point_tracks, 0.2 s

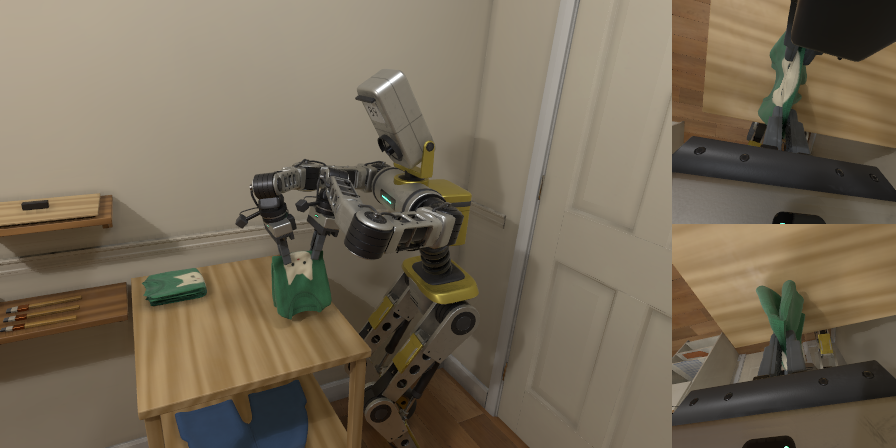R -133 91 1188, 17 89 43, -40 -34 85, 8. L -59 81 1219, -28 93 24, -41 -34 85, 7. Base. Camera 1488, 2 -93 -36
0: (274.4, 216.9, 1.136)
1: (286.5, 259.5, 1.176)
2: (283.2, 255.2, 1.200)
10: (325.1, 211.5, 1.190)
11: (311.4, 251.0, 1.230)
12: (315.0, 254.9, 1.207)
base: (0.000, 0.000, 0.000)

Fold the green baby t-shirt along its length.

0: (273.0, 216.0, 1.138)
1: (284.9, 259.1, 1.175)
2: (282.0, 254.9, 1.199)
10: (323.8, 211.5, 1.188)
11: (310.4, 251.3, 1.226)
12: (313.3, 254.8, 1.205)
